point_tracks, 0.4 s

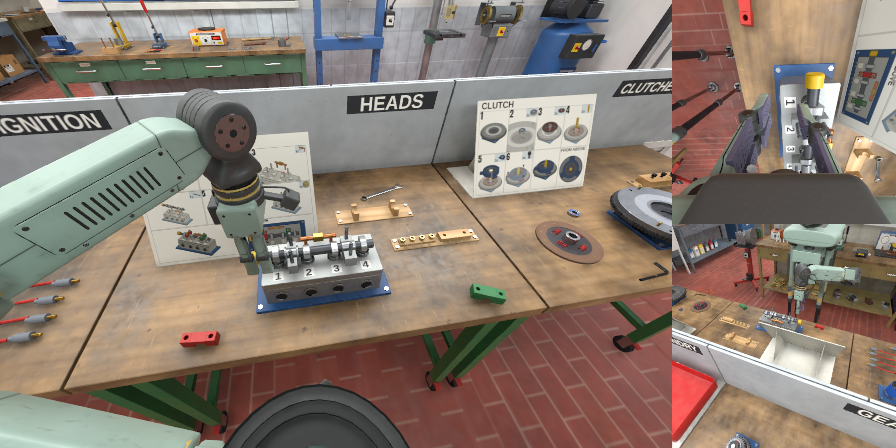R -140 59 476, 0 72 69, -12 -69 72, 34. Base. Head -10 44. Camera 544, 0 -72 -69
0: (243.0, 205.1, 0.393)
1: (258.0, 267.0, 0.457)
2: (260.6, 244.1, 0.496)
base: (0.000, 0.000, 0.000)
head: (-0.174, 0.768)

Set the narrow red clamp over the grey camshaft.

0: (180.8, 256.4, 0.383)
1: (204.1, 312.7, 0.447)
2: (212.0, 285.8, 0.486)
head: (-0.172, 0.767)
